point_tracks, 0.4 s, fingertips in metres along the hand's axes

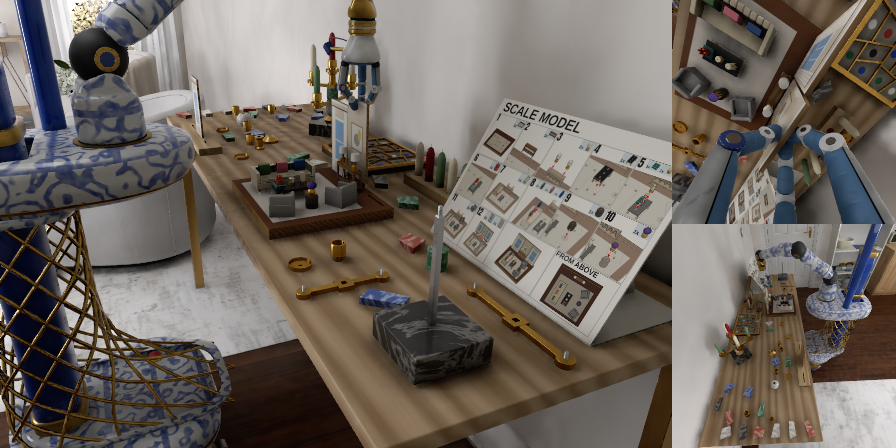R 53 -270 1228, -2 92 39, 92 -14 37, 1, tips 0 -11 145, 5 6 144, -5 6 143. Base. Camera 1231, 0 -92 -40
0: (360.5, 47.6, 1.181)
1: (354.3, 103.5, 1.224)
2: (362.8, 103.0, 1.232)
3 thumb: (0.000, -0.011, 0.145)
4 index: (0.005, 0.006, 0.144)
5 middle: (-0.005, 0.006, 0.143)
base: (0.000, 0.000, 0.000)

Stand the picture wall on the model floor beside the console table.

0: (360.5, 51.9, 1.187)
1: (351.7, 107.6, 1.227)
2: (365.3, 106.7, 1.240)
3 thumb: (0.000, 0.011, 0.132)
4 index: (-0.016, -0.009, 0.127)
5 middle: (0.015, -0.008, 0.126)
